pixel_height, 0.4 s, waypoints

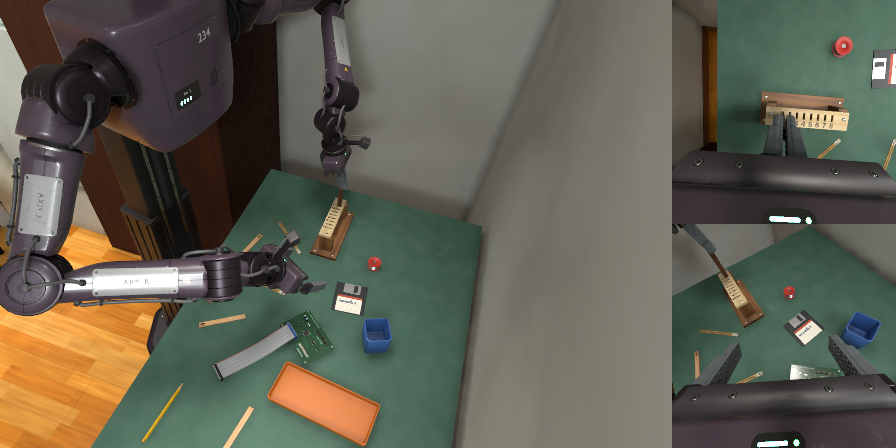R -16 856 618, 51 68 53, 69 5 -72, 110. L 81 903 959, 24 97 -8, -31 0 -95, 3. Base. Camera 1077, 5 75 66, 100 -7 0

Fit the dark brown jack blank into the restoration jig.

R303267221500500500500 L341190148500500499497 B501500500
